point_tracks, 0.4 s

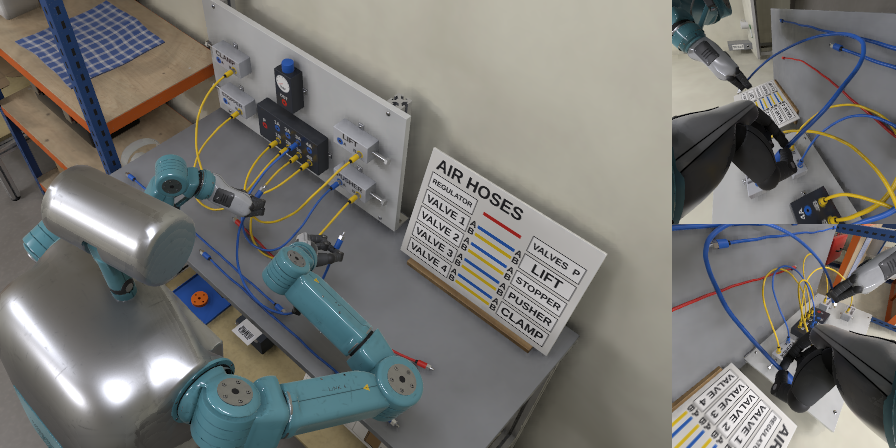R 5 53 1403, 80 0 60, -54 -44 72, 0, tips 18 37 107, 20 54 108, 6 45 62. L -181 -53 1523, 45 -9 89, -79 -50 35, 0, tips 16 -34 107, 19 -51 109, 7 -44 67. Base. Camera 1337, 0 -64 -77
0: (289.7, 249.4, 1.331)
1: (339.8, 250.3, 1.396)
2: (334.7, 245.9, 1.410)
3: (0.018, 0.037, 0.107)
4: (0.020, 0.054, 0.108)
5: (0.006, 0.045, 0.062)
10: (225.5, 203.3, 1.417)
11: (253.2, 198.1, 1.527)
12: (259.7, 202.3, 1.520)
13: (0.016, -0.034, 0.107)
14: (0.019, -0.051, 0.109)
15: (0.007, -0.044, 0.067)
base: (0.000, 0.000, 0.000)

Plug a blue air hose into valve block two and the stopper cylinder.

0: (289.4, 248.8, 1.332)
1: (339.6, 249.7, 1.397)
2: (334.5, 245.4, 1.411)
3: (0.019, 0.043, 0.103)
4: (0.020, 0.048, 0.105)
10: (225.2, 202.8, 1.418)
11: (253.0, 197.7, 1.528)
12: (259.5, 202.0, 1.521)
13: (0.017, -0.040, 0.104)
14: (0.020, -0.046, 0.106)
base: (0.037, 0.104, -0.002)
